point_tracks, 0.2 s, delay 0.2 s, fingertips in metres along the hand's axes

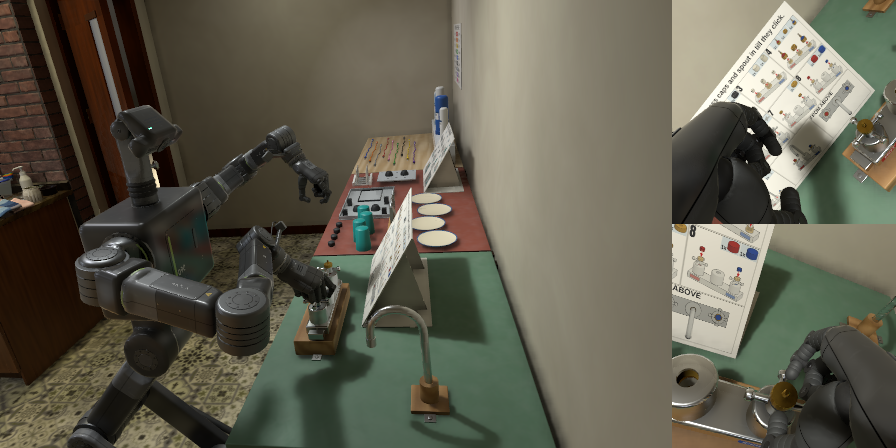R -51 192 1208, 19 77 61, 95 2 -32, 19, tips 17 23 107, 18 70 108, 6 44 70, -10 41 62, -22 39 56. L -61 -60 1420, 11 93 36, -87 -9 49, 19, tips 17 -23 107, 17 -71 108, 7 -43 74, -10 -40 66, -21 -39 60. Base. Camera 747, -11 -92 -36
0: (304.6, 263.8, 1.135)
1: (308.3, 296.6, 1.214)
2: (322.5, 297.6, 1.202)
3 thumb: (0.017, 0.023, 0.107)
4 index: (0.018, 0.070, 0.108)
5 middle: (0.006, 0.044, 0.070)
6 ring: (-0.010, 0.041, 0.062)
7 little: (-0.022, 0.039, 0.056)
10: (309.8, 165.0, 1.377)
11: (309.5, 202.8, 1.430)
12: (320.4, 203.6, 1.411)
13 thumb: (0.017, -0.023, 0.107)
14 index: (0.017, -0.071, 0.108)
15 middle: (0.007, -0.043, 0.074)
16 ring: (-0.010, -0.040, 0.066)
17 little: (-0.021, -0.039, 0.060)
base: (0.000, 0.000, 0.000)

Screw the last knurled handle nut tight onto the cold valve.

0: (306.3, 261.6, 1.140)
1: (307.9, 297.6, 1.210)
2: (322.5, 297.4, 1.202)
4 index: (0.017, 0.070, 0.108)
5 middle: (0.006, 0.043, 0.074)
6 ring: (-0.010, 0.041, 0.064)
7 little: (-0.021, 0.039, 0.059)
16 ring: (-0.010, -0.041, 0.066)
